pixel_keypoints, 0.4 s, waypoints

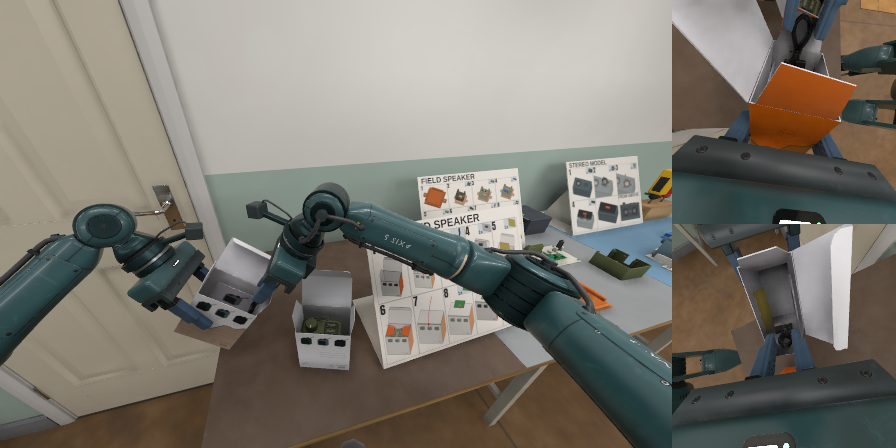R -135 121 413, -59 70 40, -3 -51 86, 23. L -235 155 427, 50 74 45, 4 50 -86, 65. Base. Camera 515, 0 -86 -51

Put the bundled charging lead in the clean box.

R491468382454560414457541401 L323558500367647506385597494
